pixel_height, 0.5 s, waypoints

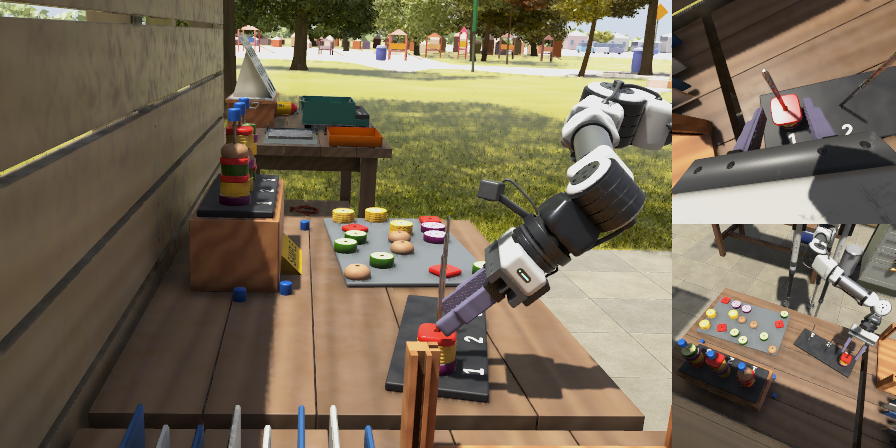R 148 320 786, -69 71 13, 18 0 98, 53. Base. Camera 403, 1 26 97, 100 -3 0

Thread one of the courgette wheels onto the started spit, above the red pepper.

R479260093 B500500500
